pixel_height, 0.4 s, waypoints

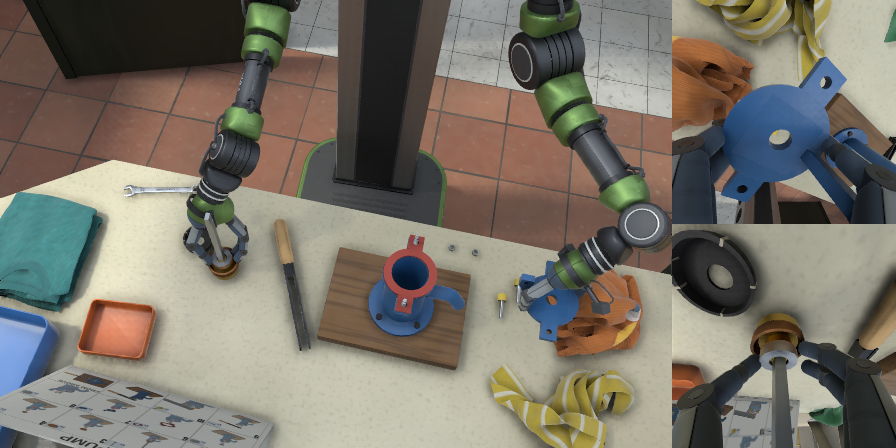R -221 1222 560, 13 89 -43, 97 -2 25, 40, tips 0 -33 145, 12 24 145, -12 26 146. L 388 1116 424, -19 98 -9, -92 -20 -32, 66, tips 0 43 143, 12 -41 145, -12 -39 145. Camera 1277, 1 89 46, 100 -1 0

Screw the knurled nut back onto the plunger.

R222254057498468502477t500515497i500491498m500489497 L544298163500500500485t500471494i500521498m500515498
